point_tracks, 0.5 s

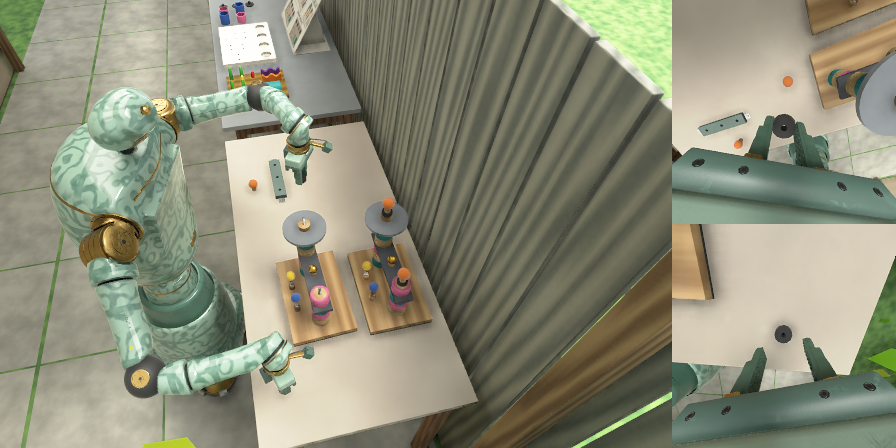R -149 428 1233, 0 62 79, 52 67 -53, 52. L -108 -147 1408, 0 62 79, -33 74 -58, 29. Base. Camera 1309, 0 -62 -79
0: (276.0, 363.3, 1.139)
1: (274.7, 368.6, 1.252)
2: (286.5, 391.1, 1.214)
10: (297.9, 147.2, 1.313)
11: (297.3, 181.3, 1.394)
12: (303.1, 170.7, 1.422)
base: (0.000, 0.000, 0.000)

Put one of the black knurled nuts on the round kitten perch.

0: (275.9, 363.4, 1.139)
1: (274.6, 368.6, 1.252)
2: (286.5, 391.1, 1.214)
10: (297.8, 160.9, 1.201)
11: (297.9, 196.0, 1.284)
12: (302.9, 186.7, 1.307)
